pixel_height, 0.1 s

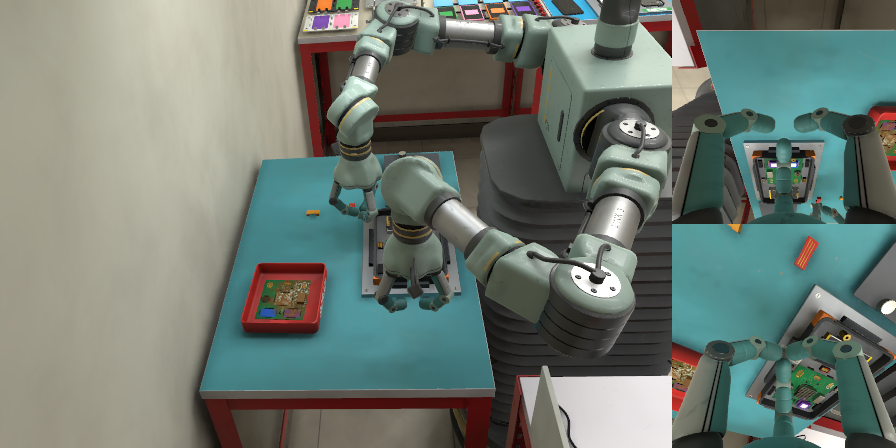R -15 767 999, 0 100 0, 100 0 -7, 7, tips 0 -11 132, 10 5 132, -11 6 133. L 64 731 707, 0 100 0, -89 0 -45, 24, tips 0 21 133, 17 -10 133, -17 -10 133. Base. Camera 825, -5 62 78, 100 9 0

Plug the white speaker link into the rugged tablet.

R397220064500499500493t500504497i494497496m507497495 L412302094500500500494t500499499i498502498m503502498 B500500500
